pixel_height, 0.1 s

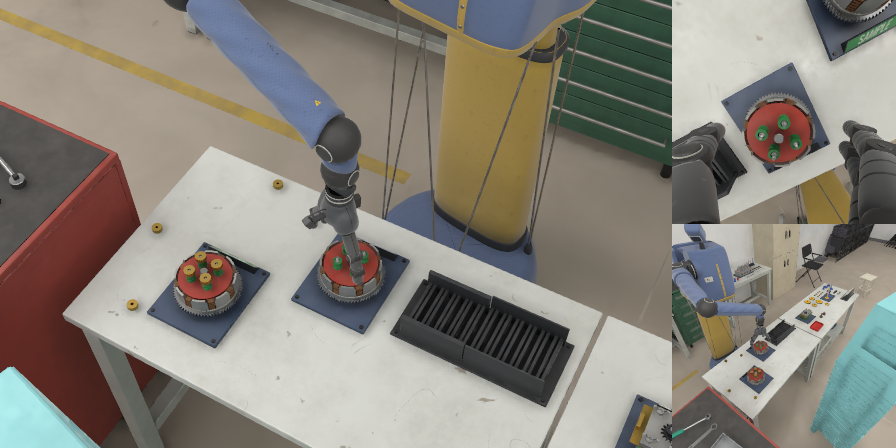R -42 1601 1189, -4 100 2, -48 -4 88, 152, tips 0 -90 177, 15 88 179, -15 88 179. Base. Camera 1749, -2 79 62, 100 3 0

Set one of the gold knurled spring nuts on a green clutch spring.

R336241155500500500481t500512500i500491500m500490500 B500500500
